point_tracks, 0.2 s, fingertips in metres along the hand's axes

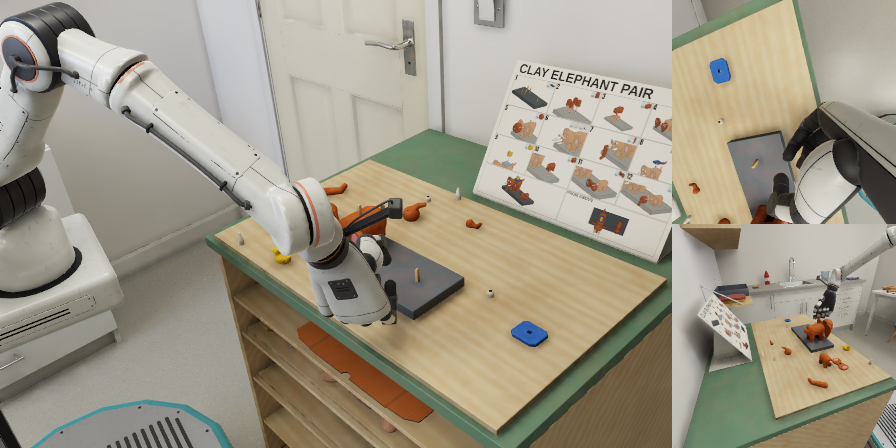R 85 77 1059, 34 -16 93, 20 98 10, 10, tips 24 44 155, 25 89 157, 9 62 105, -14 57 93, -31 56 84. Base. Camera 730, -11 -85 -52
0: (365.1, 288.6, 0.948)
1: (385.1, 261.3, 1.058)
2: (388.5, 278.8, 1.061)
3 thumb: (0.024, 0.044, 0.155)
4 index: (0.025, 0.089, 0.157)
5 middle: (0.009, 0.062, 0.105)
6 ring: (-0.014, 0.057, 0.093)
7 little: (-0.031, 0.056, 0.084)
base: (0.000, 0.000, 0.000)

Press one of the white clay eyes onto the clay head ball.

0: (393.3, 284.2, 0.941)
1: (400.9, 264.4, 1.057)
2: (408.4, 281.0, 1.056)
3 thumb: (0.024, 0.045, 0.155)
4 index: (0.024, 0.089, 0.157)
6 ring: (-0.014, 0.057, 0.094)
7 little: (-0.030, 0.056, 0.084)
